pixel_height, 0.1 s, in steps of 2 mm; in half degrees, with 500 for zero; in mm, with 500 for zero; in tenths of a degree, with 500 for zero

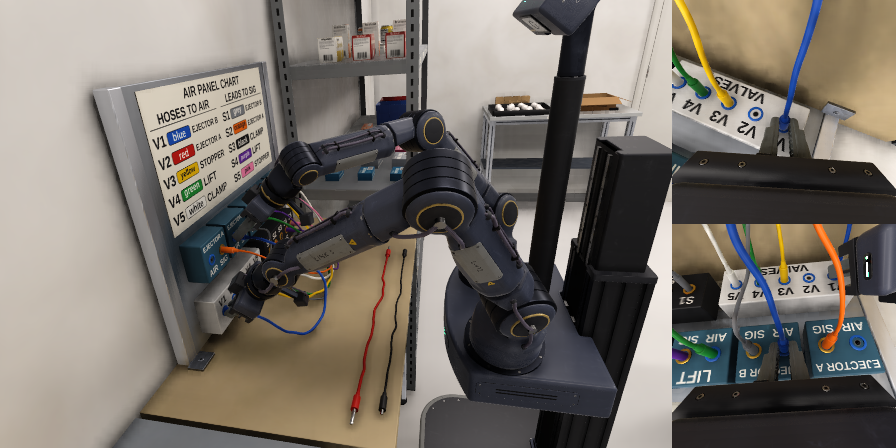R -242 376 807, -69 71 15, -22 0 -98, 13. L -260 506 707, -64 67 37, -20 31 -93, 12. Base. Camera 1441, -3 42 91, 100 7 0

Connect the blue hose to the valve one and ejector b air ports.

R241231533500500500515 L233307468500500500511
